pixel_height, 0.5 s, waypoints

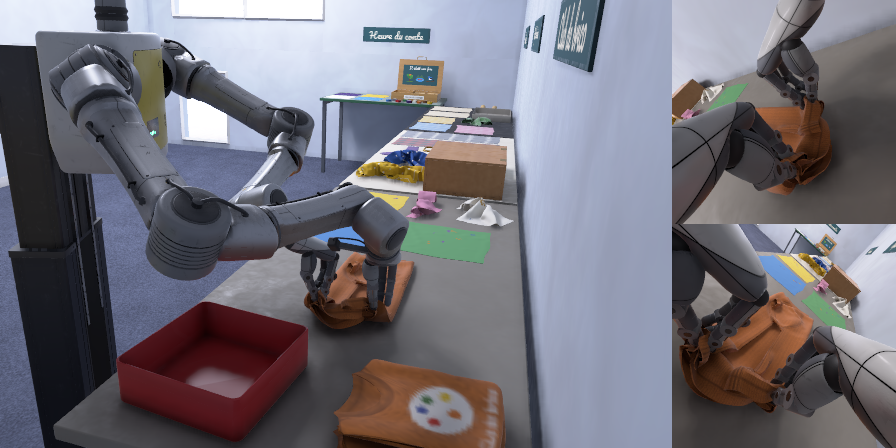R 95 512 1003, 1 100 3, 18 -3 98, 1, tips 17 39 135, 25 55 136, 6 56 136, -11 52 132. L -20 511 1025, 2 100 1, -87 2 -49, 0, tips 17 -41 135, 26 -55 136, 5 -54 134, -11 -52 131. Base. Camera 586, 1 33 94, 100 -3 0

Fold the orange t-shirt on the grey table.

R379271123499502501499t505535484i495480491m500489494r500501500 L325264124500496502501t504466484i494520491m500508495r500500500
